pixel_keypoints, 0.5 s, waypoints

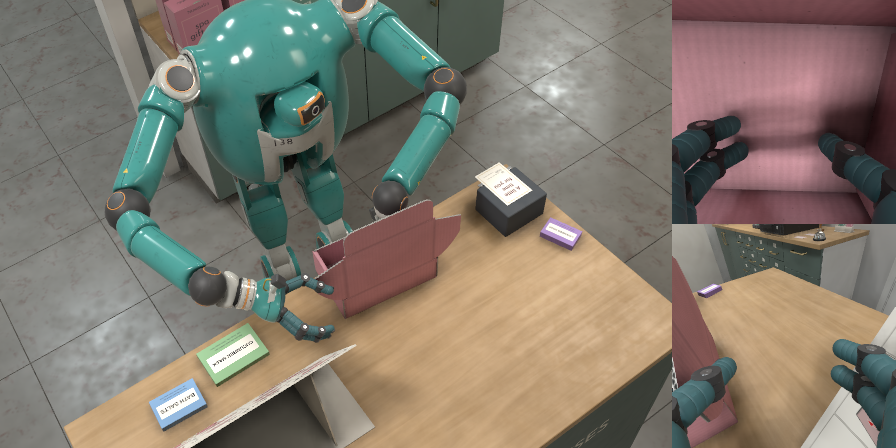R -20 168 1527, 94 22 25, -2 79 -61, 77, tips 0 -47 145, 12 47 147, -12 46 147. L 127 97 1771, 7 64 77, 91 -36 22, 59, tips 0 36 145, 12 -42 146, -12 -36 146. Base. Camera 1459, -8 -63 -77

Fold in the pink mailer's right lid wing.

R434606502493595501492654503t500500500i500500500m500500500 L555517505572554505539576505t500504501i500502501m500497501 B500500500
